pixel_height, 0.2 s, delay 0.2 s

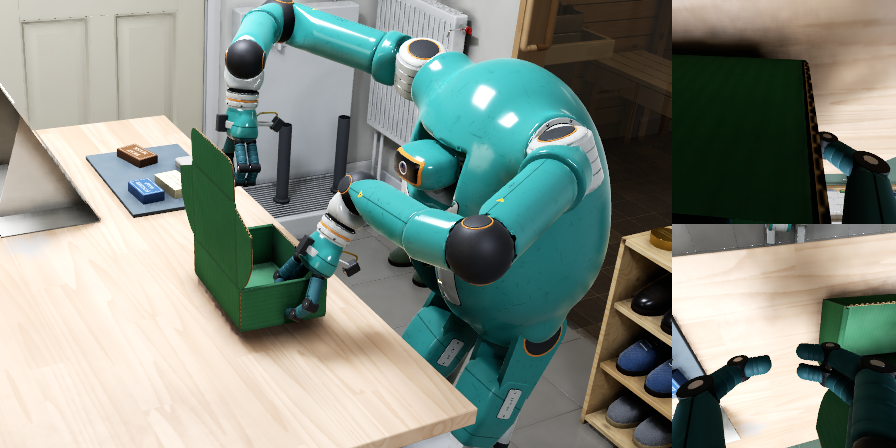R -130 773 1693, -3 98 -18, 42 -15 -89, 24, tips 0 -21 129, 12 20 131, -12 20 131. L -24 860 1393, -48 85 -24, 40 -3 -92, 4, tips 0 19 131, 12 -2 129, -12 -2 128. Base. Camera 900, 3 44 89, 100 -7 0

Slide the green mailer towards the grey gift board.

R234183126500500500501t500500500i500500500m500500500 L281310040500500500496t500485494i500511492m500516484 B505460509
